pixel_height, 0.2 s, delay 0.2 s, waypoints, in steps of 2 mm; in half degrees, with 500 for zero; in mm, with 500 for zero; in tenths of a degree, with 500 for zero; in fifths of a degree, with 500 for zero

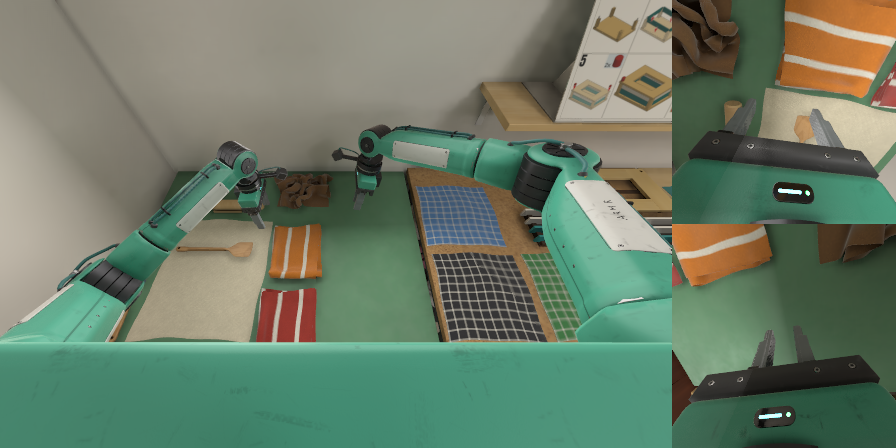R 68 625 514, -17 97 -18, 1 18 98, 28. L -219 626 471, 7 100 -1, 0 -1 -100, 80. Base. Head 0 55. Camera 1506, 0 82 57, 100 0 0

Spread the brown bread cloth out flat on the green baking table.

R357201441500500501500 L263212441500500500500 B516533500 E500499
